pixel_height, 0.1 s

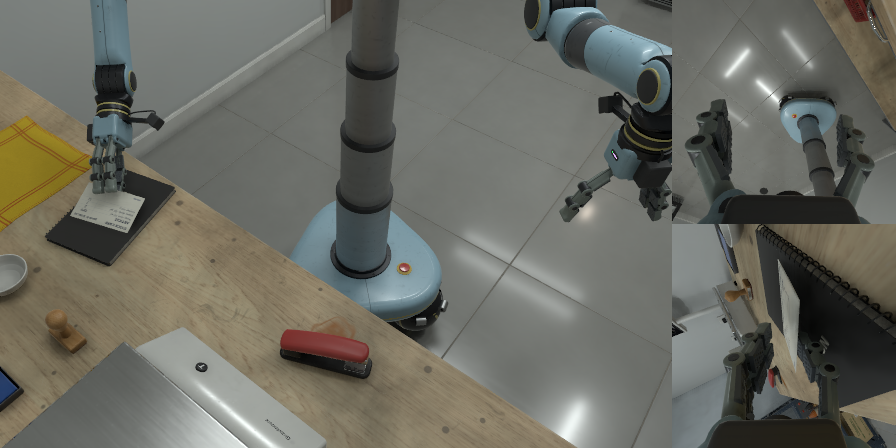R -429 809 771, 5 45 -89, 18 87 46, 27. L 401 639 565, 0 100 0, -99 0 -12, 104. Camera 854, 0 76 65, 100 0 0

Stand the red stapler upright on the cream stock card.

R109190046517500494504 L606213215
